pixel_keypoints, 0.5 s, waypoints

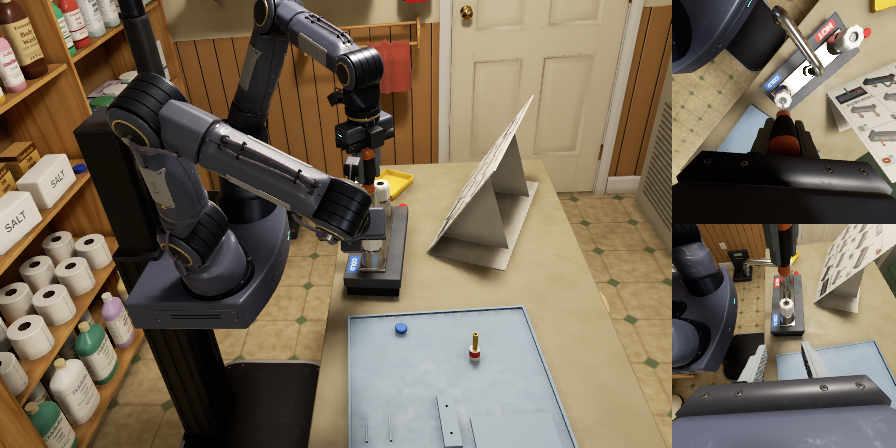R 38 18 998, 13 17 98, 99 -2 -13, 48. L 66 -104 1147, 10 82 57, 84 -38 40, 29. Base. Camera 867, -10 -82 -57

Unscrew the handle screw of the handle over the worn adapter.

R513496500 L526344497535426485527423511 B500500500
